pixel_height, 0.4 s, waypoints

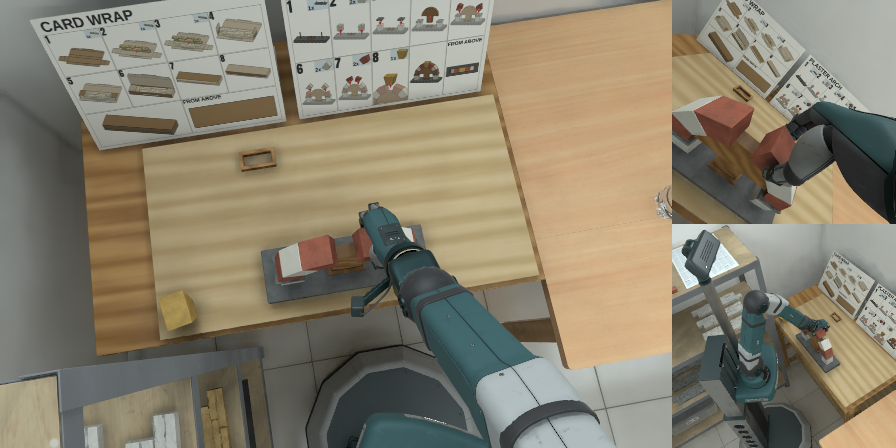R 67 856 159, -8 100 0, -21 -2 98, 44, tips 15 15 124, 21 75 125, 4 75 125. Base. Camera 1087, 1 98 22, 100 -1 0

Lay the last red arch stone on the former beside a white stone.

R375241219499503500486t501523496i500486497m500491498 B500500500
